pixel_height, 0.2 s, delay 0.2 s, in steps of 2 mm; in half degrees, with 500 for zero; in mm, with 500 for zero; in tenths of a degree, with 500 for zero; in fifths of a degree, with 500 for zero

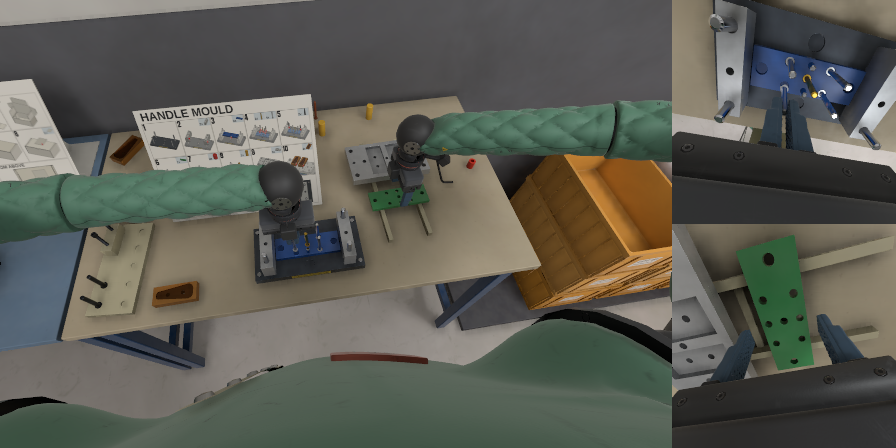R 177 745 536, 0 100 1, 19 1 -98, 74. L -103 695 360, 0 100 0, 99 0 15, 6. Base. Head -9 60. Camera 1655, 0 87 50, 100 0 0

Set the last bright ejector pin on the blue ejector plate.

R399189455 L292239476500500500494 B500500500 E500500
